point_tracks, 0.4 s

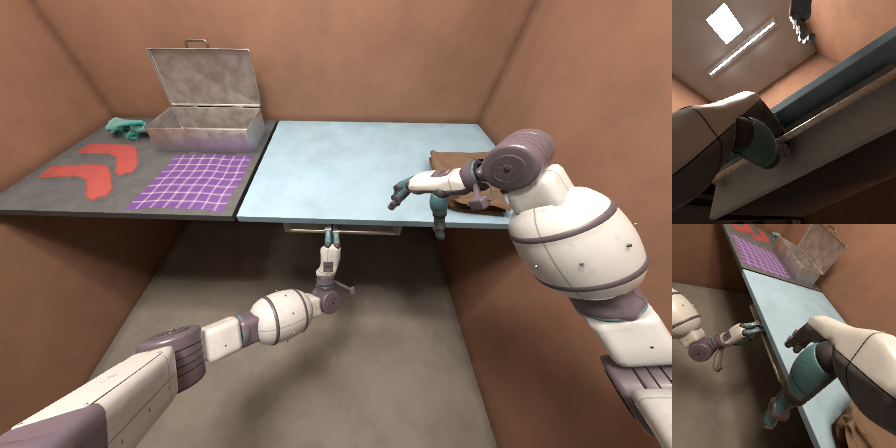R 210 -17 594, 0 65 76, -68 -56 48, 119, tips 21 -14 152, 30 130 154, 5 130 155. L -8 22 840, 5 -80 60, 0 60 80, 0, tips 21 -56 150, 27 -71 153, 6 -64 152. Base. Head 3 49. Camera 1406, 0 -66 -75
0: (429.5, 180.1, 0.503)
1: (438.6, 231.7, 0.561)
2: (393.6, 202.8, 0.627)
3: (0.021, -0.014, 0.152)
4: (0.030, 0.130, 0.154)
5: (0.005, 0.130, 0.155)
10: (331.0, 257.7, 0.767)
11: (332.9, 230.5, 0.848)
12: (332.8, 227.4, 0.832)
13: (0.021, -0.056, 0.150)
14: (0.027, -0.071, 0.153)
15: (0.006, -0.064, 0.152)
base: (0.000, 0.000, 0.000)
head: (0.048, 0.851)

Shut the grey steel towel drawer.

0: (429.5, 180.1, 0.503)
1: (438.5, 231.6, 0.561)
2: (393.7, 202.8, 0.627)
3: (0.021, -0.013, 0.152)
4: (0.030, 0.129, 0.154)
5: (0.006, 0.129, 0.154)
10: (331.1, 257.5, 0.767)
11: (332.9, 232.8, 0.861)
12: (332.8, 224.6, 0.819)
13: (0.022, -0.029, 0.153)
14: (0.029, -0.085, 0.154)
15: (0.006, -0.081, 0.155)
